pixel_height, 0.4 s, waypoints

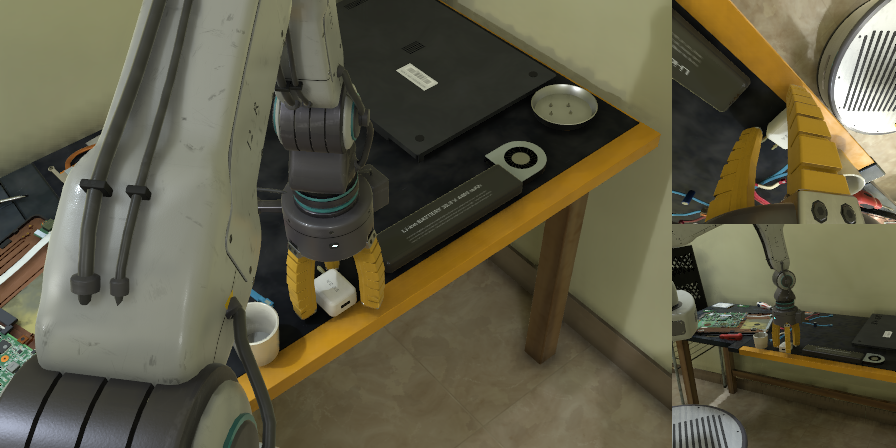R -48 712 575, 0 100 0, 13 0 -99, 58. Camera 723, -5 73 69, 100 7 0

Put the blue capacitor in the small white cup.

R332277030500499500477
